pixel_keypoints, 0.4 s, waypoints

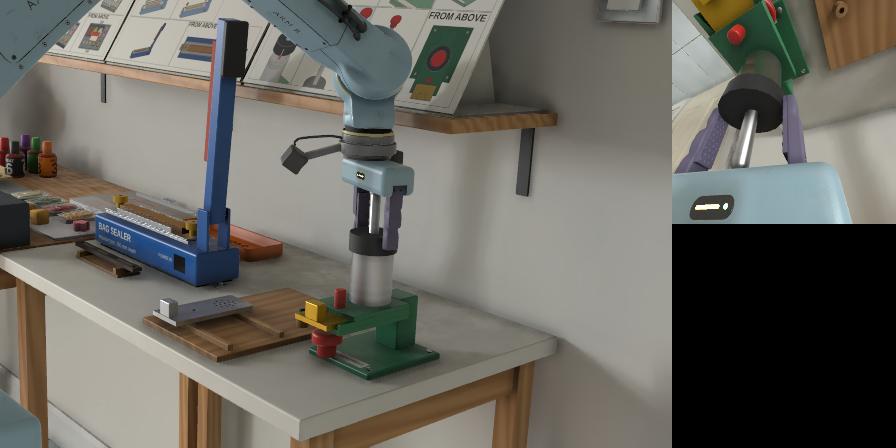R 34 4 1152, -4 97 23, -47 -22 85, 58. Base. Camera 425, 5 -97 -23

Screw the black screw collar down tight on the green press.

R533359501538514503518494500 B500500500
